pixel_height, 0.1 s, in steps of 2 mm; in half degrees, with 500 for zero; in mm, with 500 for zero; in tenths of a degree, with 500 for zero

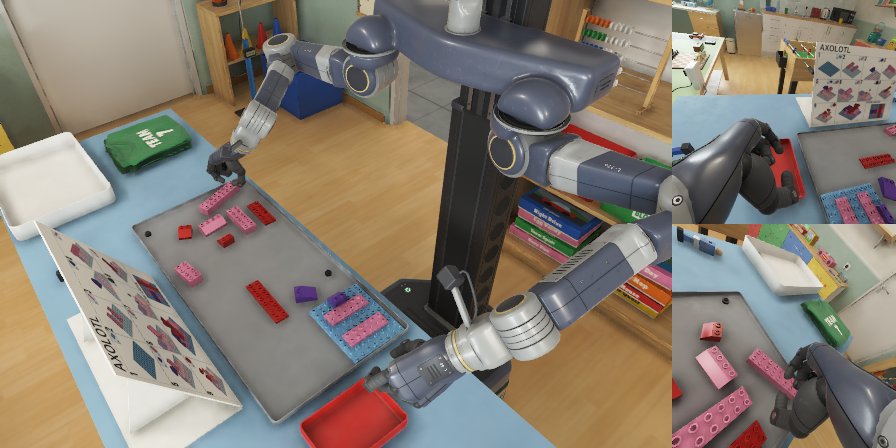R -308 797 1053, 1 100 -1, -90 1 43, 11, tips 17 28 106, 18 65 107, 6 43 74, -10 40 66, -21 39 59. L 45 699 450, -40 73 56, 74 -10 66, 15, tips 17 -26 107, 17 -67 108, 6 -44 74, -10 -40 66, -22 -39 59. Base. Camera 1649, -3 67 74, 100 4 0

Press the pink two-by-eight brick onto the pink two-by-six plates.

R223180423501510500501t500500500i500501500m500500500r500500500l500500500 L382362475500500500501t500501500i500500500m500500499r500500500l500500500 B500500500
